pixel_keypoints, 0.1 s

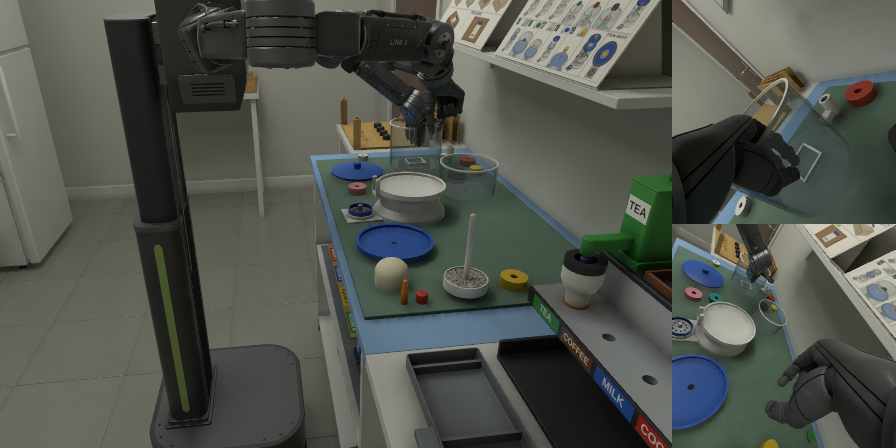R 200 -194 1028, 1 90 44, 56 -36 75, 11, tips 13 23 104, 13 56 105, 5 36 63, -8 34 55, -18 33 50. L 270 -265 1672, 4 79 62, -23 61 -76, 0, tips 15 -32 104, 22 -44 105, 3 -42 103, -10 -41 102, -23 -46 91. Base. Camera 603, -1 -90 -43

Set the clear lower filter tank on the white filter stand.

R603262500595356502600352498t500500500i500500500r500500500l501500500 L581315491580369491580364491t501477489i494513494m500503499r501504498l500501500 B500500500
